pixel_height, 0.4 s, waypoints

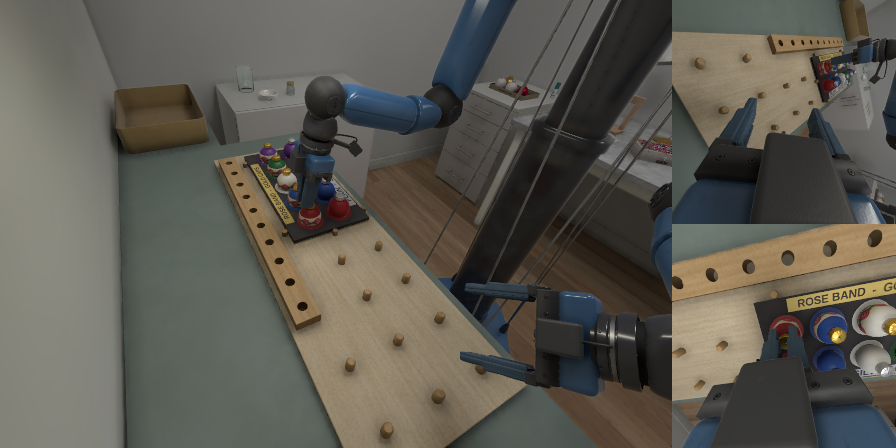R -42 419 550, -16 98 -8, -47 0 88, 14. L 205 345 210, -63 58 51, 13 -57 81, 75. Base. Camera 511, 4 66 75, 100 -7 0

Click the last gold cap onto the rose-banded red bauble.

R305198095500500499517 L473322167500500500500 B500500500
